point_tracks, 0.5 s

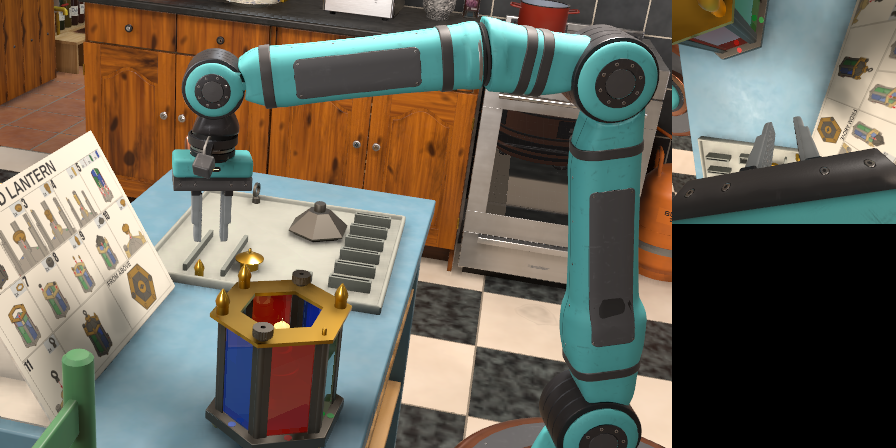R -185 12 1301, -8 92 39, -97 1 -22, 27. Camera 731, 8 -91 -39
0: (211.7, 153.6, 1.254)
1: (225.6, 230.7, 1.306)
2: (193.4, 231.0, 1.295)

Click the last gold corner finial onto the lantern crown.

0: (204.6, 155.8, 1.387)
1: (217.5, 226.7, 1.435)
2: (188.5, 224.4, 1.434)
